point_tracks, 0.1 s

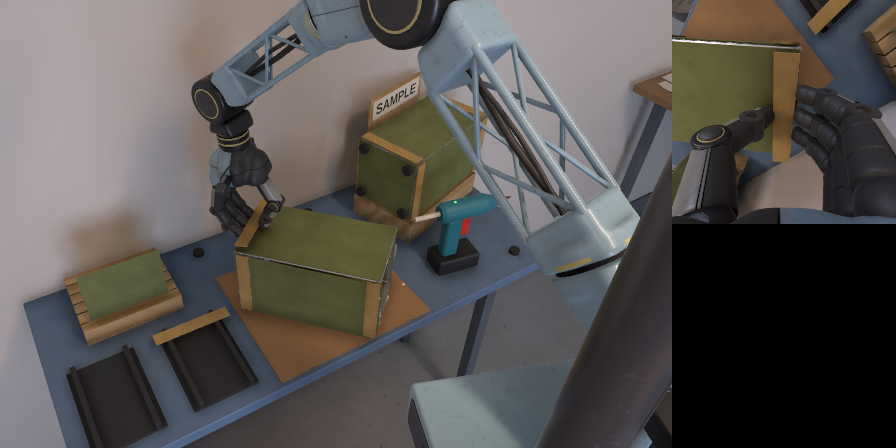R -168 -11 1225, 10 77 63, -96 -9 26, 22, tips 0 -24 176, 30 21 178, 0 21 178, -30 21 179. Base. Camera 986, 3 -76 -65
0: (240.1, 168.2, 1.150)
1: (261.3, 218.5, 1.220)
2: (242.1, 216.7, 1.231)
3: (0.000, -0.024, 0.176)
4: (0.030, 0.021, 0.178)
5: (0.000, 0.021, 0.178)
6: (-0.030, 0.021, 0.179)
base: (0.000, 0.000, 0.000)

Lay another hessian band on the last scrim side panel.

0: (241.3, 168.7, 1.151)
1: (258.9, 218.5, 1.223)
2: (246.3, 217.2, 1.230)
3: (0.000, -0.022, 0.176)
4: (0.030, 0.020, 0.178)
5: (0.000, 0.020, 0.178)
6: (-0.030, 0.020, 0.179)
